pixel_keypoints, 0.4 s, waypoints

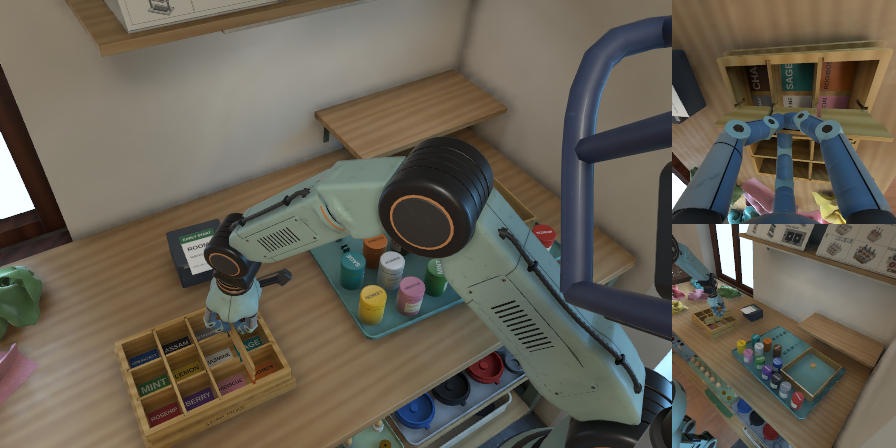R -188 182 1023, -16 60 79, -9 78 -61, 0, tips 0 -6 145, 6 2 145, -10 7 146. Base. Camera 974, 5 -71 -71

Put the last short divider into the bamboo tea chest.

R401630541401658543397685534t500519487i475487480m524484482
